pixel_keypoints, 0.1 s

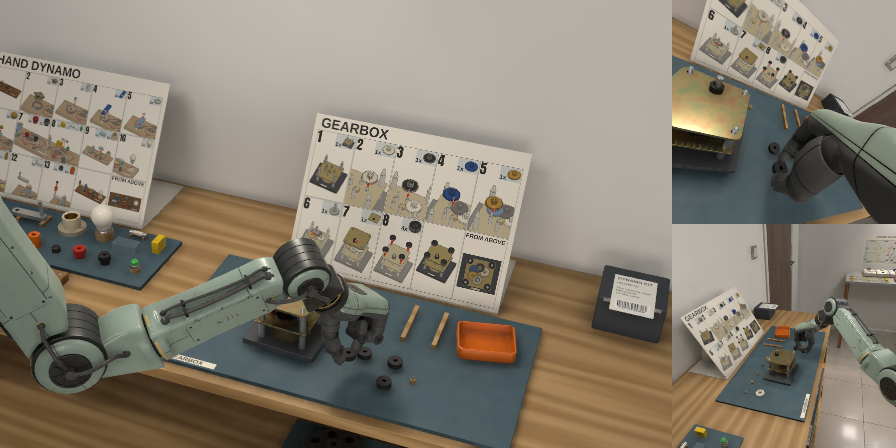R 21 206 1599, -3 84 54, 73 -35 58, 9, tips 19 36 148, 22 75 150, 9 54 76, -13 52 68. Camera 1944, 4 -85 -53

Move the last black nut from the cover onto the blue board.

R518614504511704506520696502t502514496i501485496m500500500r500500500
